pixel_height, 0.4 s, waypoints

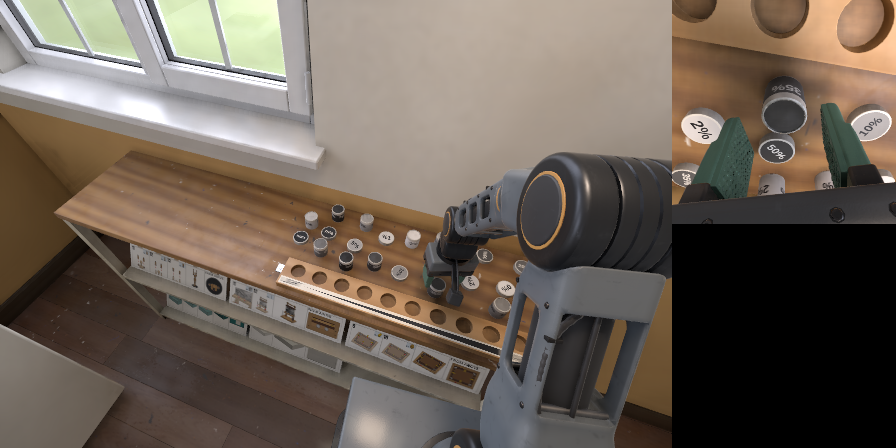R 242 653 381, 0 100 0, -100 0 0, 54. Base. Camera 718, 0 77 64, 100 0 0

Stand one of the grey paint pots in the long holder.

R436285031 B500500500
